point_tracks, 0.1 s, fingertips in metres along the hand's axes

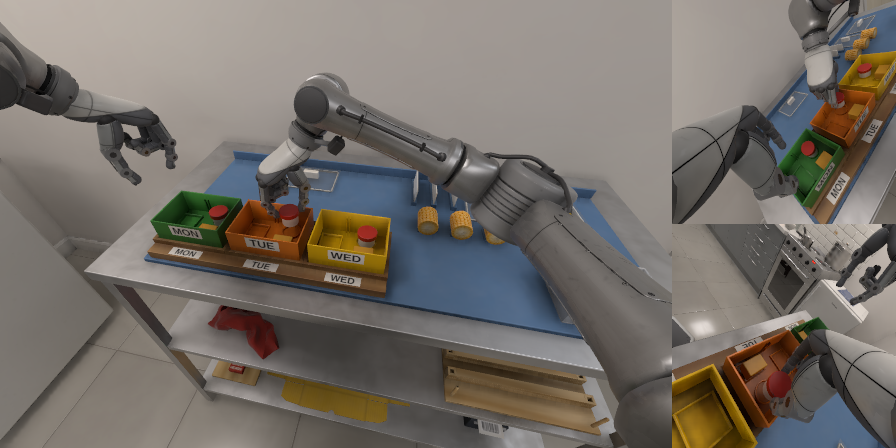R -101 -30 607, 9 73 68, -97 22 -11, 23, tips 14 23 134, 16 75 136, 7 48 67, -11 47 60. L -325 -97 513, 0 74 67, -58 55 -60, 28, tips 14 -20 134, 16 -82 135, 7 -47 80, -11 -44 71. Base. Head 0 42. Camera 487, 0 -74 -67
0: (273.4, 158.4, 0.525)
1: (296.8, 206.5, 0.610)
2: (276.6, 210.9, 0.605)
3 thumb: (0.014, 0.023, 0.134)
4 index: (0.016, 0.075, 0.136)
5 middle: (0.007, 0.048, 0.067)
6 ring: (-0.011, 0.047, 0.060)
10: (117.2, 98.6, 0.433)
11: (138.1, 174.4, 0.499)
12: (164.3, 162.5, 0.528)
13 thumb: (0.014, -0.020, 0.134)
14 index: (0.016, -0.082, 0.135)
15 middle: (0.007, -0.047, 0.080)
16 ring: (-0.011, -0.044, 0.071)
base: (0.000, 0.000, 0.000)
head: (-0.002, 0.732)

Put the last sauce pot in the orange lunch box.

0: (274.5, 166.6, 0.535)
1: (293.9, 213.5, 0.619)
2: (280.9, 216.3, 0.616)
3 thumb: (0.013, 0.034, 0.132)
4 index: (0.017, 0.064, 0.133)
5 middle: (0.007, 0.048, 0.068)
6 ring: (-0.011, 0.046, 0.060)
10: (117.2, 98.5, 0.432)
11: (138.2, 174.4, 0.499)
12: (164.3, 162.5, 0.528)
